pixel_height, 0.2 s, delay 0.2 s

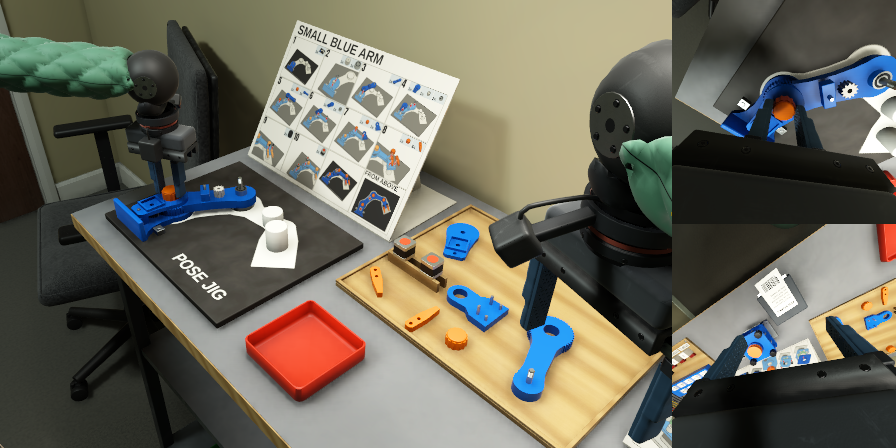R 195 364 326, 0 100 0, -42 0 91, 110. L -295 597 948, 0 100 0, 95 0 -32, 31. Base. Camera 663, 0 58 81, 100 -1 0

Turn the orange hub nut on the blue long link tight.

R584363300 L169187066500509500469 B500500500
